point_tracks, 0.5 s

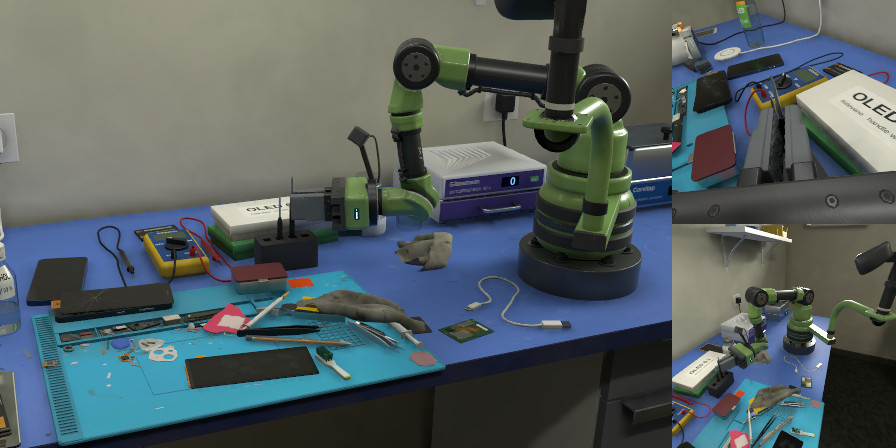R -55 -28 1330, -100 4 4, 2 -35 93, 7. Camera 529, 2 -94 -34
0: (378.3, 201.2, 1.325)
1: (297.4, 207.1, 1.317)
2: (298.5, 201.1, 1.342)

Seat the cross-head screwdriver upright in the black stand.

0: (377.9, 210.6, 1.331)
1: (297.5, 215.9, 1.326)
2: (298.3, 211.3, 1.345)
